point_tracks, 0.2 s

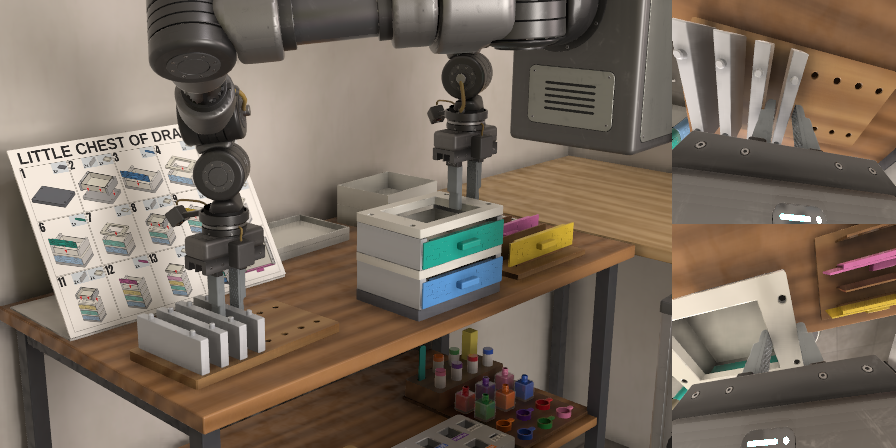R 214 -41 1703, 1 96 28, 73 -19 66, 34. L -155 126 1462, 1 96 28, 68 -21 70, 24. Camera 1361, 0 -96 -28
0: (464.9, 127.7, 1.670)
1: (452.5, 201.4, 1.685)
2: (473.3, 195.6, 1.721)
10: (223.6, 230.6, 1.429)
11: (238.3, 306.6, 1.477)
12: (215.2, 314.8, 1.447)

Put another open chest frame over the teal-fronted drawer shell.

0: (465.4, 129.0, 1.671)
1: (454.9, 202.0, 1.689)
2: (471.8, 197.4, 1.718)
10: (224.4, 232.8, 1.429)
11: (238.8, 308.7, 1.478)
12: (215.8, 316.9, 1.447)
